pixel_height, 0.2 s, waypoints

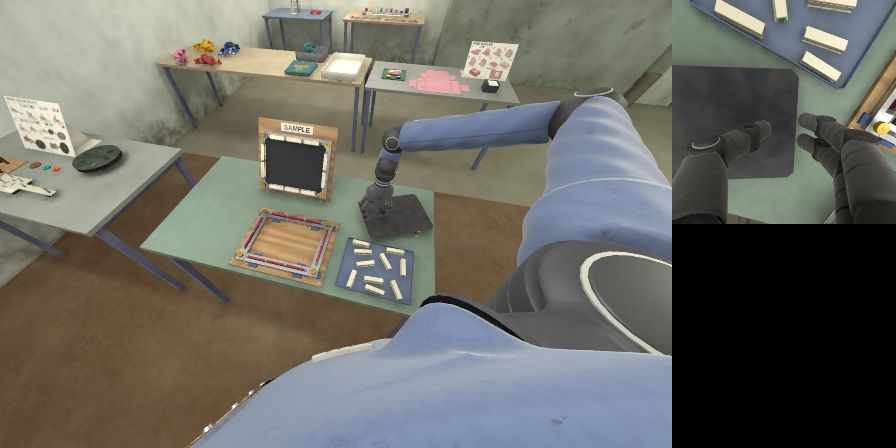R 166 769 642, -6 100 -2, -99 -6 -15, 35, tips 0 -29 176, 15 28 178, -15 29 178. Base. Camera 872, 0 80 60, 100 0 0

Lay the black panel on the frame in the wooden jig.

R382210100498499516485t500509498i500493498m500493498
